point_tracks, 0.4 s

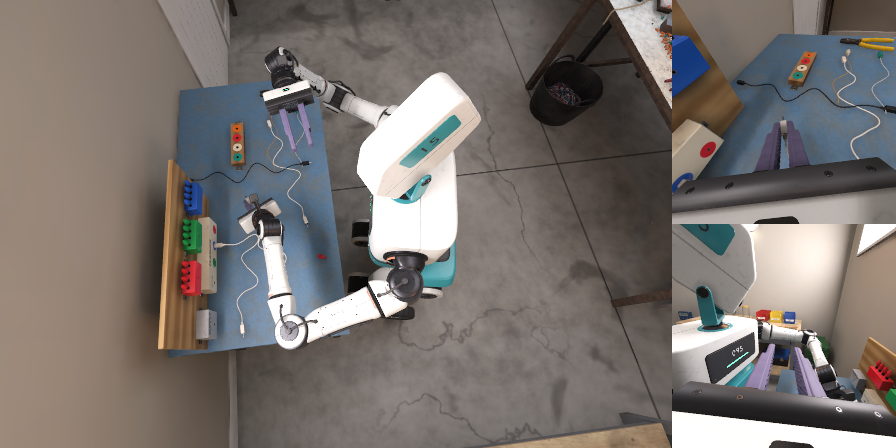R -90 -213 911, 27 94 -20, -96 28 2, 34. L -307 -78 1215, -44 -36 82, 81 -55 19, 12. Base. Camera 1949, -2 -35 -94
0: (289.8, 103.7, 0.935)
1: (310.7, 140.2, 0.911)
2: (291.3, 146.0, 0.912)
10: (257.0, 212.4, 1.116)
11: (252.4, 198.7, 1.218)
12: (244.7, 203.6, 1.212)
base: (0.000, 0.000, 0.000)

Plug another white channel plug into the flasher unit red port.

0: (289.8, 103.8, 0.935)
1: (310.7, 140.2, 0.911)
2: (291.3, 146.0, 0.912)
10: (259.1, 212.2, 1.113)
11: (246.5, 203.7, 1.208)
12: (242.6, 207.9, 1.203)
